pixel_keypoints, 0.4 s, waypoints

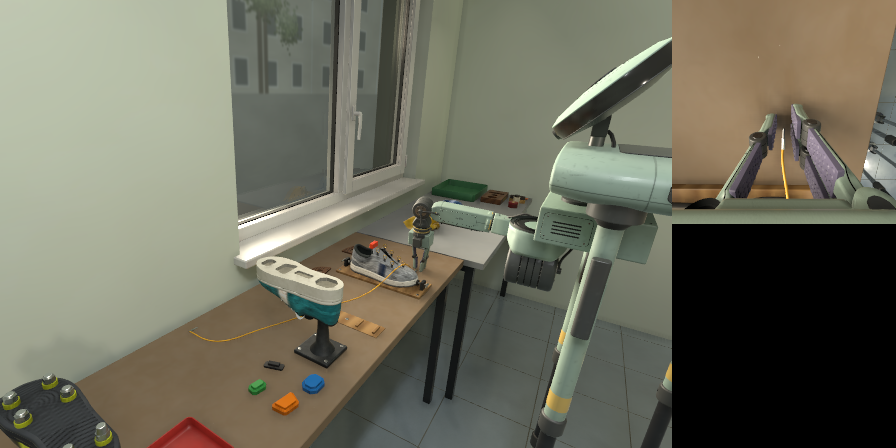R 331 162 1549, 3 91 42, 84 21 -51, 18. Base. Camera 1439, 3 -94 -33

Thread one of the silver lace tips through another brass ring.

R581516483572557478584562474 B500500500
